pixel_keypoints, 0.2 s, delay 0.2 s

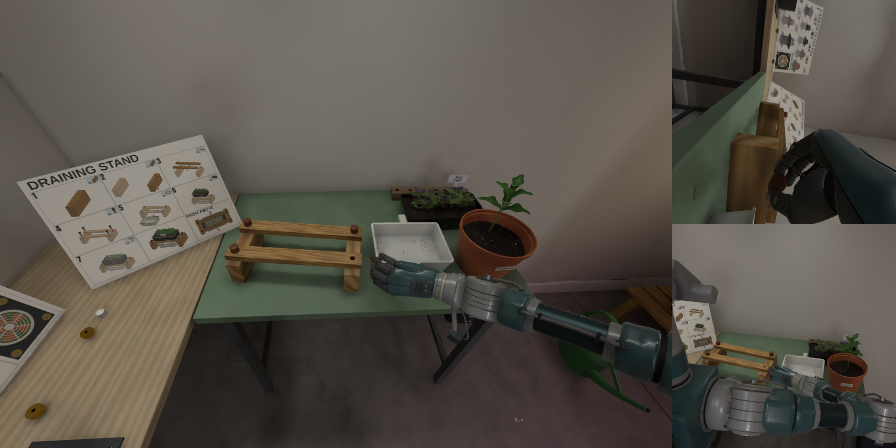R 113 113 640, -39 -25 89, -92 3 -40, 13, tips 14 34 124, 22 64 126, 4 60 125, -13 57 122, -27 58 109. Base. Head -3 43. Camera 603, 0 -73 -68

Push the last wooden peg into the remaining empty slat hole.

R578563409548543428541543437t502514496i499488496m500497499r500501500l500500500 B500500500 E501500
